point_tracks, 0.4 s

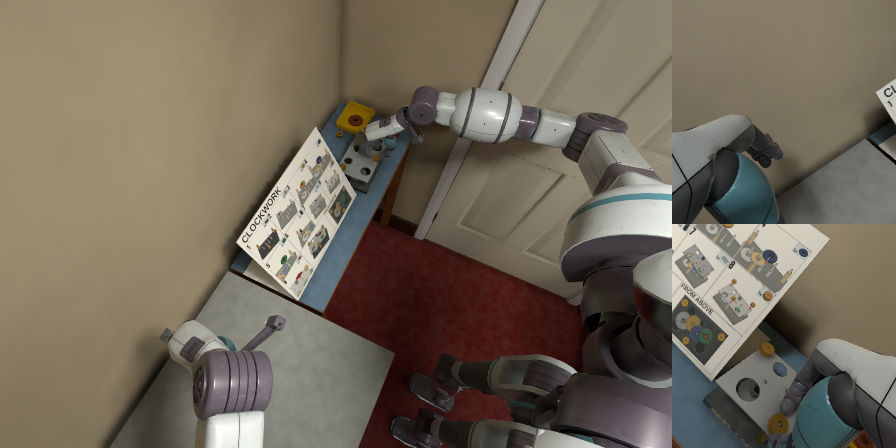R 136 -234 1275, 0 49 87, -98 -18 10, 13, tips 21 34 153, 23 81 154, 8 55 93. L -230 247 713, -2 48 88, 88 42 -21, 119, tips 21 14 152, 30 -130 154, 6 -130 154. Base. Camera 1897, 2 -48 -88
0: (378.7, 128.8, 1.170)
1: (380.0, 154.6, 1.273)
2: (370.3, 153.1, 1.276)
3: (0.021, 0.034, 0.153)
4: (0.023, 0.081, 0.154)
5: (0.008, 0.055, 0.093)
10: (194.2, 340.2, 0.608)
11: (244.4, 371.8, 0.698)
12: (184.6, 335.7, 0.728)
13: (0.021, 0.014, 0.152)
14: (0.030, -0.130, 0.154)
15: (0.006, -0.130, 0.154)
base: (0.000, 0.000, 0.000)

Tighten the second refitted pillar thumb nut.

0: (380.6, 129.5, 1.172)
1: (380.3, 154.6, 1.277)
2: (370.5, 154.2, 1.276)
3: (0.021, 0.035, 0.153)
4: (0.023, 0.082, 0.155)
10: (194.6, 341.2, 0.607)
11: (244.8, 372.6, 0.697)
12: (184.8, 336.4, 0.727)
13: (0.021, 0.013, 0.152)
